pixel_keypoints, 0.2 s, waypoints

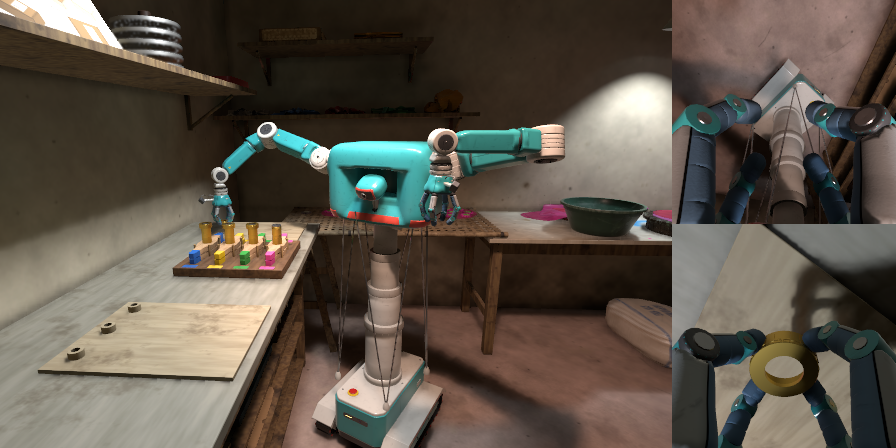R -520 -11 1775, 1 97 24, 27 -23 93, 39, tips 0 -26 122, 26 0 122, 0 26 122, -26 0 122. L 288 -13 1080, 2 97 26, -59 22 -78, 45, tips 0 29 124, 30 0 123, 0 -29 123, -30 0 123. Base. Camera 499, -1 -97 -25

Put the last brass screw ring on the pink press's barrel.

R389453478389493481394490475t500516493i476500489m500477490r523500490 L603428500597495503605489497i500500500m500500500r500500500 B500500500
